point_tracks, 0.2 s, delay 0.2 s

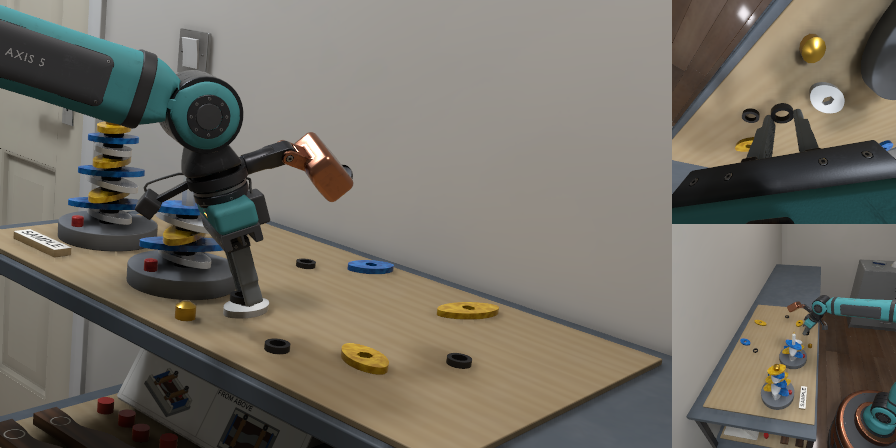R -105 78 1158, 21 92 34, -34 -26 90, 27. Base. Camera 417, 11 -97 -23
0: (221.6, 195.4, 1.117)
1: (252.2, 294.7, 1.136)
2: (242.1, 282.2, 1.179)
base: (0.000, 0.000, 0.000)

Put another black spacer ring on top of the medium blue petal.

0: (210.5, 105.8, 1.138)
1: (239.7, 203.7, 1.162)
2: (231.8, 196.5, 1.196)
